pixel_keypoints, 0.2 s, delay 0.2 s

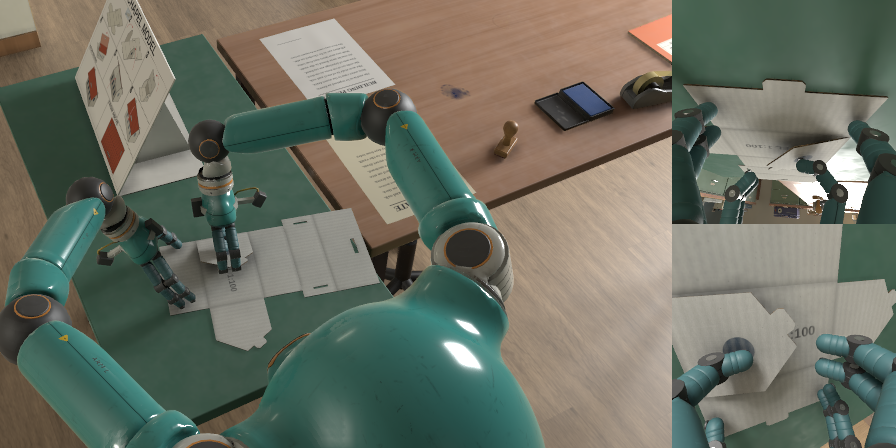R -198 67 1421, 5 88 48, 26 45 -85, 51, tips 0 -34 132, 12 34 133, -12 34 133. L -283 83 1416, 46 52 72, -24 -70 67, 119, tips 0 68 145, 12 -67 147, -12 -67 146. Base. Camera 1993, 5 -67 -75

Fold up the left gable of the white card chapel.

R382472504388544506393575503t500498501i500500500m500500500 L302522504341533503349614505t500499500i500504501m500500500 B500500500
